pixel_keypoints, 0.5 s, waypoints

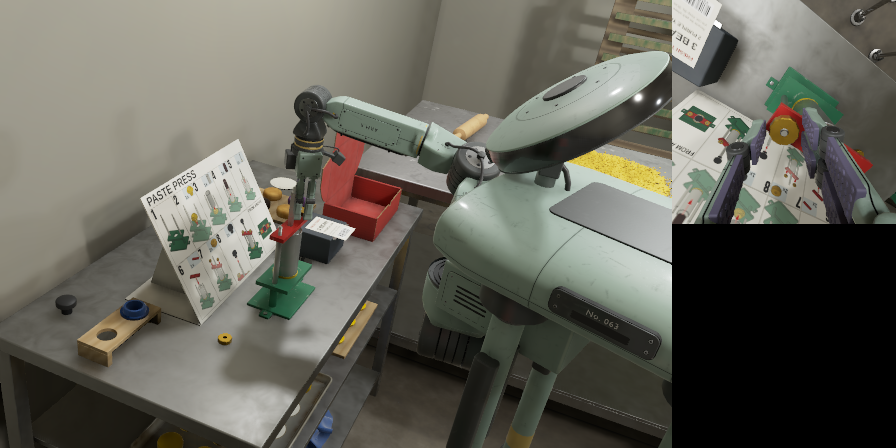R -81 -38 1464, -14 88 46, 21 48 -85, 37. Base. Camera 1654, 13 -88 -46

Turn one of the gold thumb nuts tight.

R471403501454469488477480513 B501500500
